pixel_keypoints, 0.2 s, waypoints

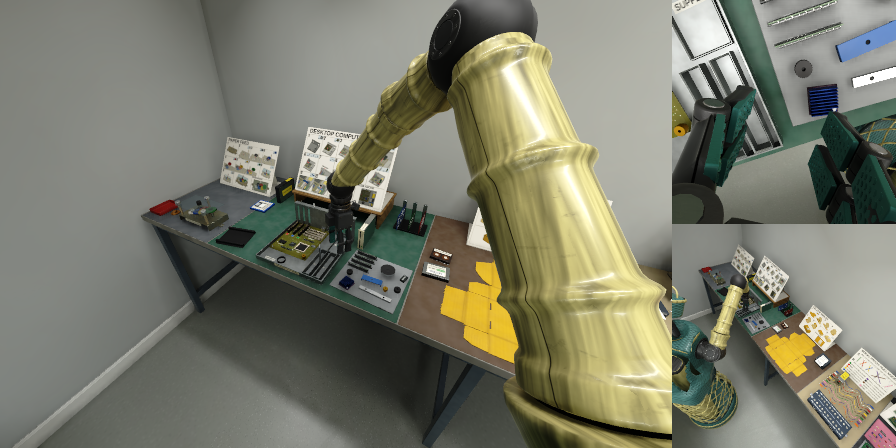R 14 67 885, 0 82 58, 42 53 -74, 56. Base. Head -10 35. Camera 728, 0 -82 -57

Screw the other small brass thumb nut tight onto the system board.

R521499483514533477526548491 B500500500 E501500
